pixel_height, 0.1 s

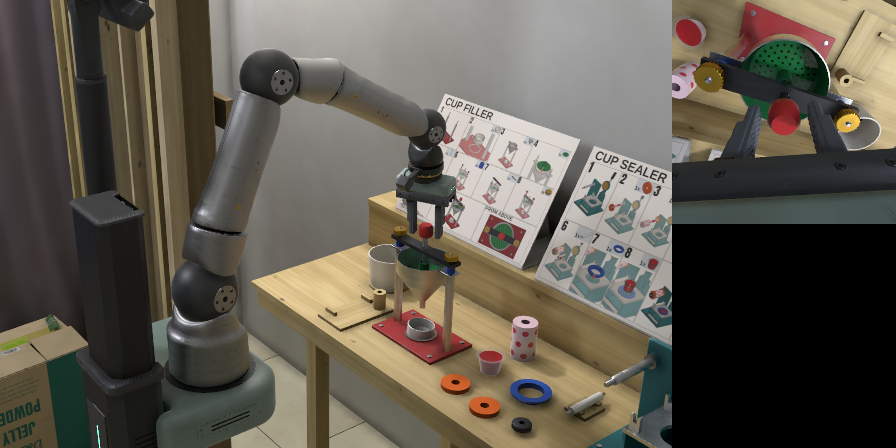R 184 820 1801, 5 99 9, -89 0 47, 45. Camera 1075, 0 41 91, 100 0 0

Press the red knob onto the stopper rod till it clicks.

R425229254500500500501
